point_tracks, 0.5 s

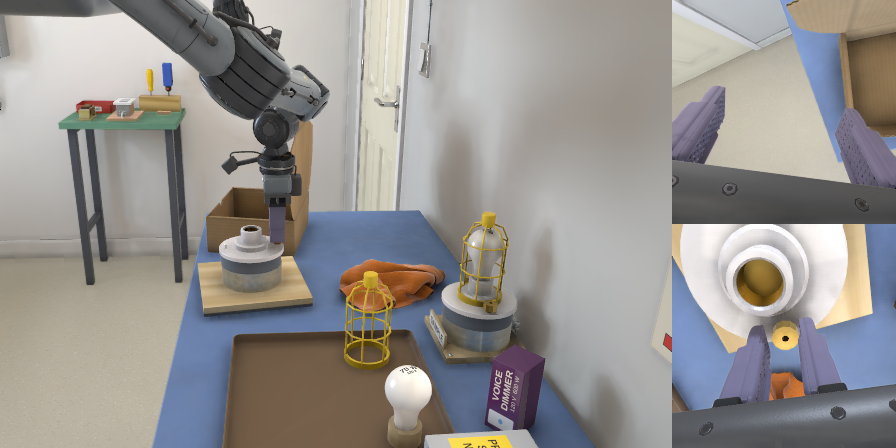R -114 16 1186, -3 94 35, -13 -35 93, 27. L -167 -321 1538, 39 81 44, -40 58 -71, 94. Base. Camera 549, 3 -94 -35
0: (275.7, 171.6, 1.144)
1: (276.7, 236.0, 1.164)
2: (275.7, 227.2, 1.208)
10: (246.8, 50.6, 1.486)
11: (257.3, 105.3, 1.498)
12: (279.2, 85.7, 1.579)
base: (0.000, 0.000, 0.000)

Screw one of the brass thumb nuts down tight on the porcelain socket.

0: (275.7, 170.3, 1.144)
1: (286.3, 232.8, 1.175)
2: (266.4, 228.0, 1.196)
10: (246.8, 50.6, 1.486)
11: (257.3, 105.2, 1.498)
12: (279.1, 85.6, 1.578)
